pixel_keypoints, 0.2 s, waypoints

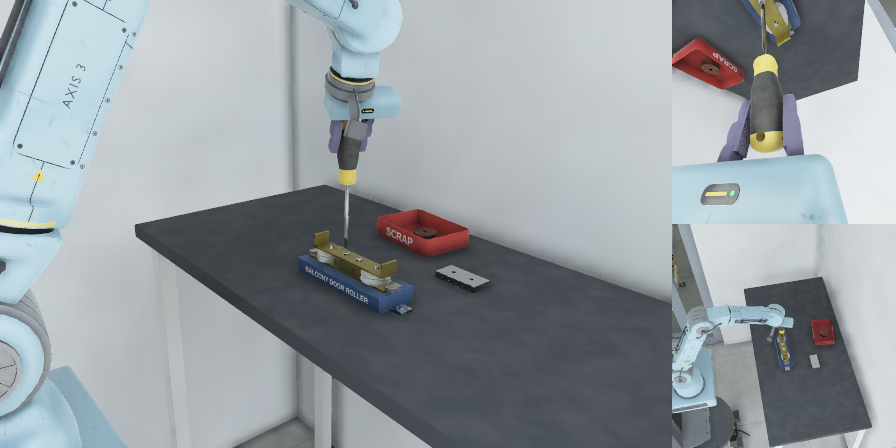R 3 -119 887, -16 73 66, -94 10 -33, 33. Base. Camera 412, 1 -94 -33

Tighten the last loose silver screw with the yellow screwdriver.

R520270504506377496495379505 B500500500
